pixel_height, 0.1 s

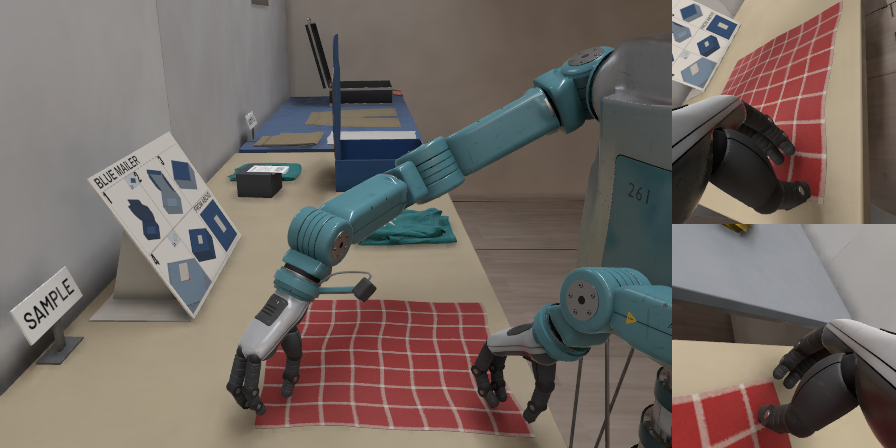R -95 469 637, 0 100 0, -74 0 -67, 31, tips 15 24 124, 21 70 125, 4 70 126. L 219 470 615, 0 100 0, 60 0 -80, 31, tips 15 -23 124, 21 -70 125, 4 -70 125. Base. Camera 503, -1 34 94, 100 2 0

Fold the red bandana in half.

R272402022500500500501t500500500i500500500m500500500 L512410022500500500501t500500500i500500500m500500500 B500500500
